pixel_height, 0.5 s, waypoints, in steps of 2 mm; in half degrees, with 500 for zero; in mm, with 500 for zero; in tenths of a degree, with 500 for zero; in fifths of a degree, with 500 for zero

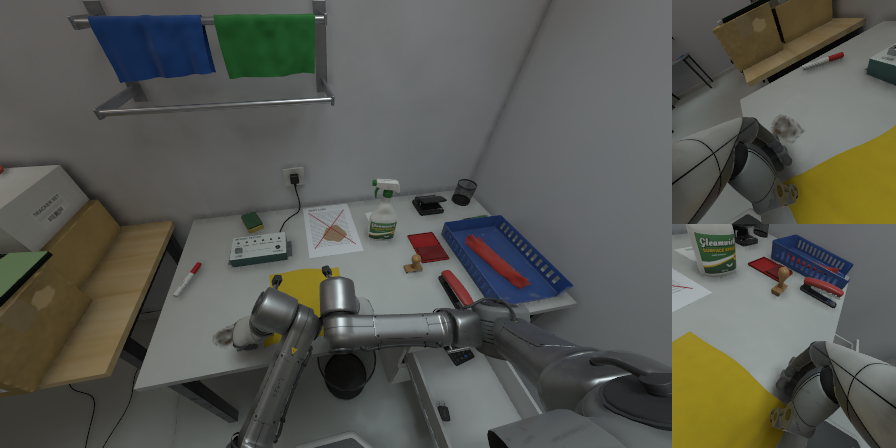R 30 690 335, -34 93 10, 92 31 23, 26, tips 15 29 134, 24 72 135, 7 72 135, -11 73 132. L -205 690 289, 15 97 20, 97 -19 15, 26, tips 15 -29 134, 24 -72 135, 7 -72 135, -11 -72 132. Base. Head -11 43. Camera 1456, 0 68 73, 100 0 0

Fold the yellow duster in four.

R349309395497494528510t499495500i500505500m500505500r500505500 L257325395510508463509t500503500i500495500m500495500r500495500 B500500500
